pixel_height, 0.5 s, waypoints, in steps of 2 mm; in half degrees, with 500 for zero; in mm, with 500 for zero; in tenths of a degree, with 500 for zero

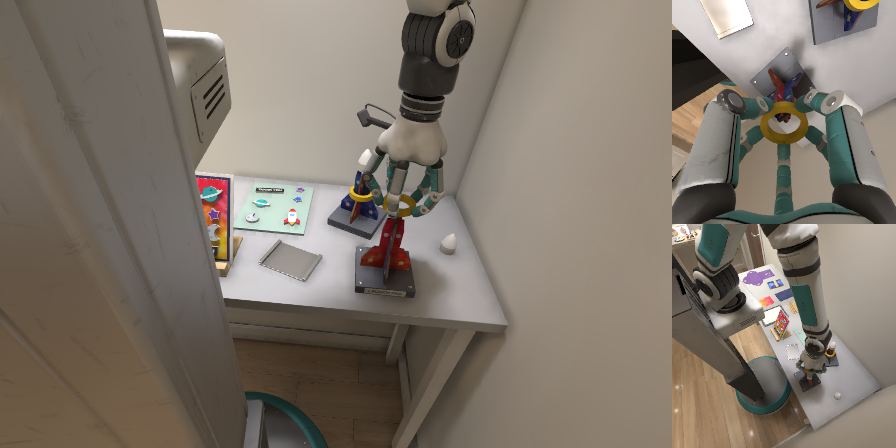R 133 298 462, 1 100 0, 99 -1 -11, 53, tips 0 -34 147, 33 -11 146, 21 28 146, -20 28 146, -32 -10 146. Base. Camera 1333, 4 61 79, 100 -7 0

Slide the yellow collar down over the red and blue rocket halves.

R394220495500500500485t500509497i488504496m492489495r508489495l511504496 B500500500
